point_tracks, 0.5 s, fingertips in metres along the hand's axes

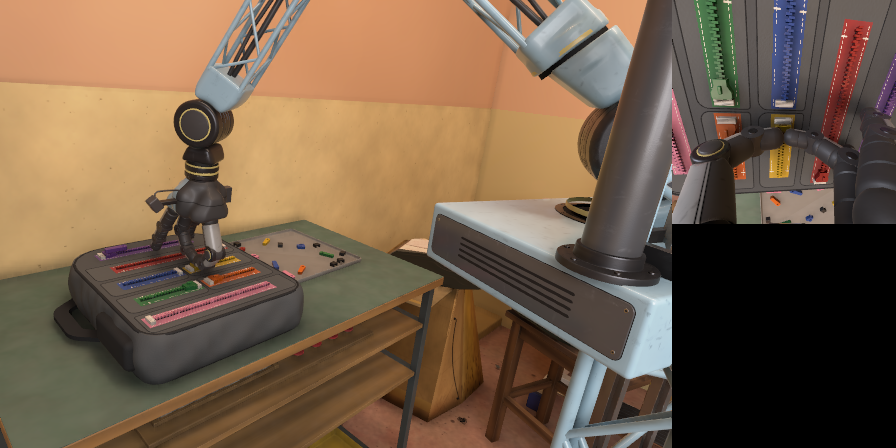R -276 75 885, -17 92 36, -71 -37 60, 0, tips 0 -12 157, 30 106 172, 0 10 160, -30 95 176. Base. Camera 1184, 9 -95 -30
0: (198.7, 204.5, 0.841)
1: (197.8, 263.3, 0.879)
2: (192.5, 259.1, 0.891)
3 thumb: (0.000, -0.012, 0.157)
4 index: (0.030, 0.106, 0.172)
5 middle: (0.000, 0.010, 0.160)
6 ring: (-0.030, 0.095, 0.176)
base: (0.000, 0.000, 0.000)

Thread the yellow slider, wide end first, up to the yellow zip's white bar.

0: (198.7, 204.8, 0.842)
1: (199.2, 264.6, 0.876)
2: (191.3, 258.3, 0.894)
3 thumb: (0.000, -0.019, 0.157)
4 index: (0.030, 0.112, 0.167)
5 middle: (0.000, 0.014, 0.160)
6 ring: (-0.030, 0.105, 0.171)
